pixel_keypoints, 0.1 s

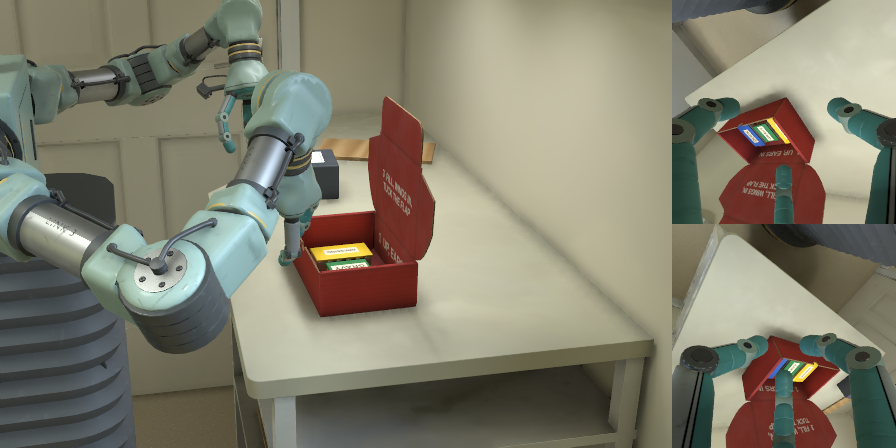R -75 25 1221, -10 69 71, -29 -71 65, 35, tips 0 -26 146, 22 13 146, -22 12 146. L -145 -142 1617, 12 99 -5, -18 7 98, 90, tips 0 53 147, 46 -27 147, -46 -27 147. Base. Camera 641, 0 -93 -37

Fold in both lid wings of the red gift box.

R459413502468528506449489502t500500500i500500500m500500500 L416274496431377491425366502t500489500i490506500m510506500 B500500500
